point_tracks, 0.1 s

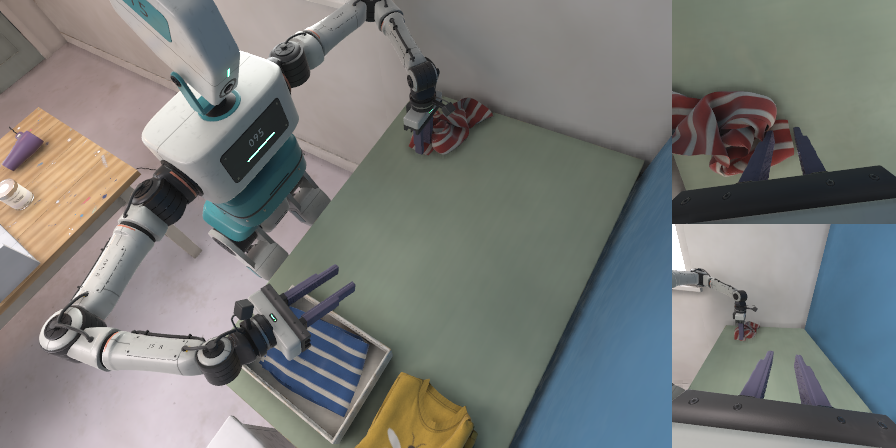R 9 109 770, 78 -45 44, 63 60 -49, 39. L 268 -243 1220, 20 49 85, -58 76 -30, 36. Base. Camera 1004, -20 -49 -85
0: (288.1, 313.5, 0.717)
1: (330.1, 269.3, 0.784)
2: (349.4, 289.8, 0.755)
10: (422.0, 115.5, 1.118)
11: (417.7, 150.0, 1.212)
12: (427.1, 137.3, 1.229)
base: (0.000, 0.000, 0.000)

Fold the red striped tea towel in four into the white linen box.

0: (288.1, 313.5, 0.717)
1: (330.1, 269.3, 0.784)
2: (349.4, 289.8, 0.756)
10: (421.2, 115.6, 1.118)
11: (418.1, 150.5, 1.210)
12: (425.2, 137.0, 1.230)
